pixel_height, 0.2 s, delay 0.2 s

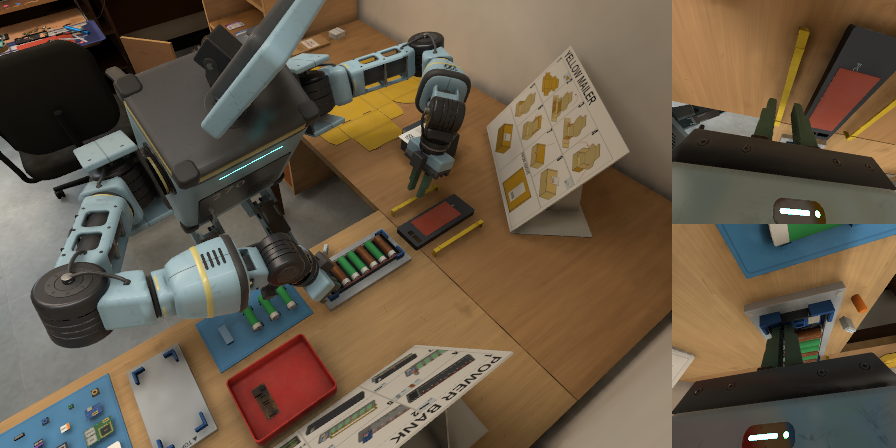R -36 768 475, 41 87 28, -57 0 83, 4. L 176 749 738, -21 97 -13, 57 1 -82, 22. Base. Camera 802, -3 77 64, 100 4 0

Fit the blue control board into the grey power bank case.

R332282036500500500496 L416188053 B500500500
